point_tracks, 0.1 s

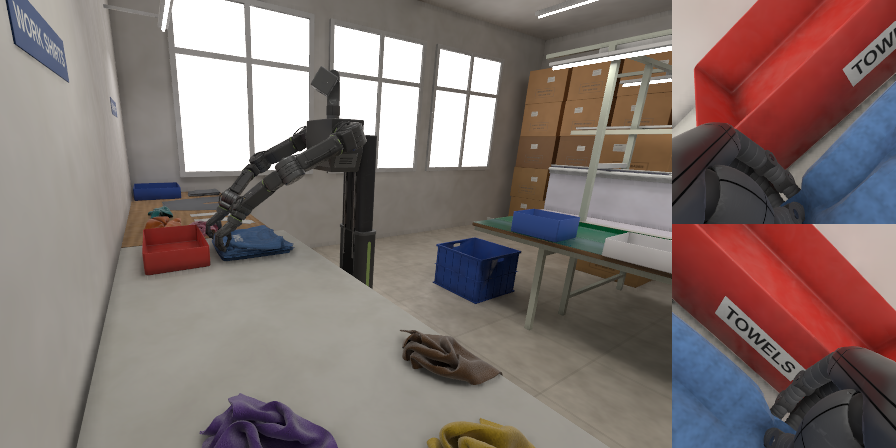R -586 61 1588, 5 96 28, -87 18 -47, 4, tips 14 36 102, 18 52 105, 3 52 104, -10 49 103, -23 49 92. L -485 105 1422, 4 96 27, 87 -17 47, 0, tips 14 -36 102, 18 -48 105, 3 -48 104, -11 -45 103, -23 -44 92. Base. Camera 514, 3 -97 -24
0: (210.9, 211.7, 1.555)
1: (217.2, 235.1, 1.594)
2: (212.2, 236.0, 1.583)
3: (0.014, 0.036, 0.102)
4: (0.018, 0.052, 0.105)
5: (0.003, 0.052, 0.104)
6: (-0.010, 0.049, 0.103)
7: (-0.023, 0.049, 0.092)
10: (220.3, 220.6, 1.389)
11: (226.3, 246.7, 1.426)
12: (221.6, 247.6, 1.417)
13: (0.014, -0.036, 0.102)
14: (0.018, -0.048, 0.105)
15: (0.003, -0.048, 0.104)
16: (-0.011, -0.045, 0.103)
17: (-0.023, -0.044, 0.092)
base: (0.000, 0.000, 0.000)

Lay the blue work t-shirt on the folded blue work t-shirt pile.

0: (211.0, 210.5, 1.553)
1: (216.7, 234.0, 1.591)
2: (212.5, 234.8, 1.582)
3: (0.014, 0.047, 0.097)
4: (0.017, 0.041, 0.101)
5: (0.003, 0.047, 0.103)
6: (-0.010, 0.047, 0.102)
7: (-0.023, 0.050, 0.092)
10: (219.9, 219.5, 1.387)
11: (226.0, 245.6, 1.424)
12: (221.3, 246.5, 1.415)
13: (0.015, -0.049, 0.097)
14: (0.017, -0.036, 0.100)
15: (0.003, -0.045, 0.103)
16: (-0.010, -0.043, 0.103)
17: (-0.023, -0.045, 0.092)
